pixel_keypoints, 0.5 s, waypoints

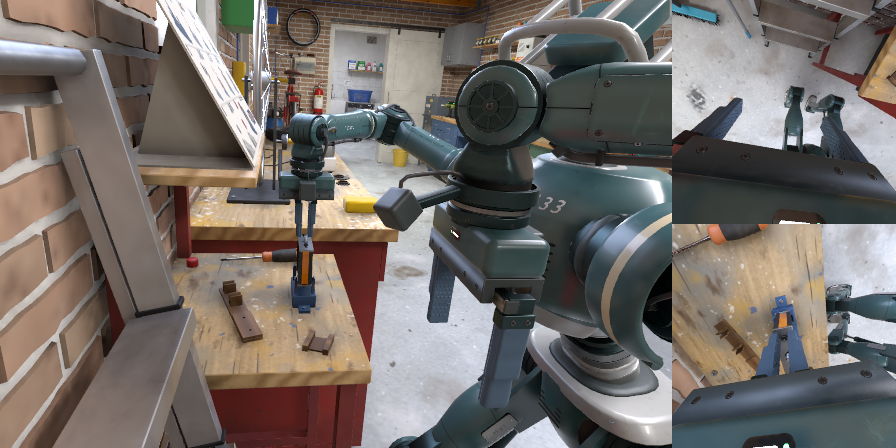R -67 13 898, -6 95 32, 99 1 15, 13. L 114 109 383, -6 95 32, -13 -32 94, 110. Base. Camera 444, 6 -95 -32

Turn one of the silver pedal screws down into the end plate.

R470425500465512486470505514 L648490501 B500500500
